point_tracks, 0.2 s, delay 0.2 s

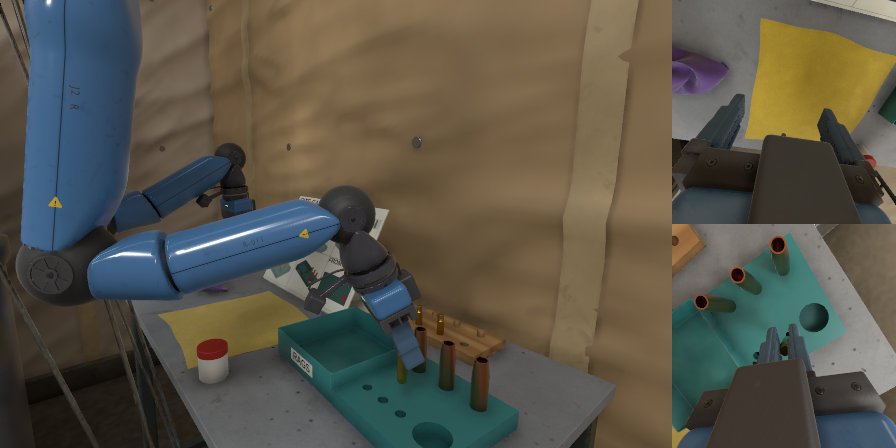R 104 184 531, 41 88 25, 20 18 -96, 14. L -247 54 974, 6 97 23, 61 14 -78, 94. Base. Camera 399, 0 -98 -18
0: (375.8, 281.6, 0.501)
1: (403.4, 346.5, 0.547)
2: (412.7, 358.6, 0.515)
10: (234.6, 198.3, 0.946)
11: (249.9, 247.9, 0.929)
12: (231.7, 239.7, 1.018)
base: (0.000, 0.000, 0.000)

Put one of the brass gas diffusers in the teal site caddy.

0: (375.3, 310.8, 0.508)
1: (404.4, 375.2, 0.547)
2: (409.8, 383.2, 0.528)
10: (234.8, 198.3, 0.946)
11: (250.1, 247.9, 0.929)
12: (231.9, 239.7, 1.018)
